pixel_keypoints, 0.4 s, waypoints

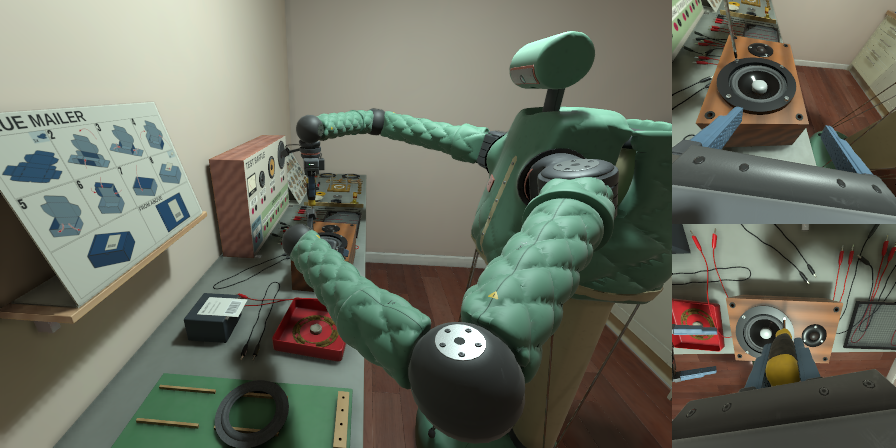R -84 -112 1101, 0 92 40, -12 -39 91, 29. L -27 79 973, 29 17 94, 94 15 -32, 110. Base. Camera 1443, 1 -92 -40

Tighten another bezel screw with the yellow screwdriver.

R474402503475456508474451499 L476531500511543498470532501 B500500500
